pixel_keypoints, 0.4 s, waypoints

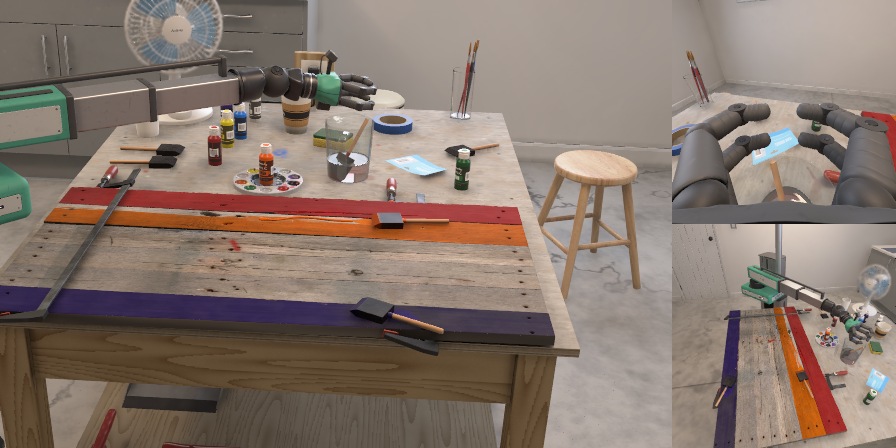R 92 -312 2233, 96 8 27, 22 42 -88, 25, tips 19 -21 130, 18 21 130, -18 23 131, -18 -23 131. Camera 874, 3 -91 -42

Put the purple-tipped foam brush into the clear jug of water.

R490241483536248485541256482t500500500i500500499m500498500r500502499
